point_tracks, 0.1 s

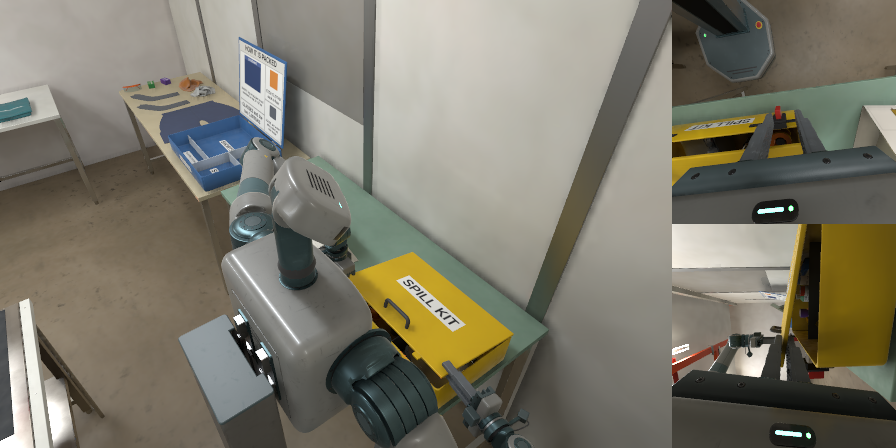R 304 395 1173, -43 -53 73, -10 83 55, 9. L 9 223 1412, 4 78 63, -57 -50 66, 40. Base. Camera 2094, -4 -78 -63
0: (475.3, 404.0, 1.086)
1: (447.3, 363.7, 1.165)
2: (444.7, 370.6, 1.181)
10: (336.3, 264.6, 1.336)
11: (332.6, 285.4, 1.431)
12: (342.9, 296.3, 1.392)
base: (0.000, 0.000, 0.000)

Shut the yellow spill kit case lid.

0: (473.1, 408.4, 1.097)
1: (445.4, 368.0, 1.175)
2: (443.2, 374.5, 1.192)
10: (336.3, 264.7, 1.336)
11: (332.5, 285.4, 1.431)
12: (342.9, 296.4, 1.392)
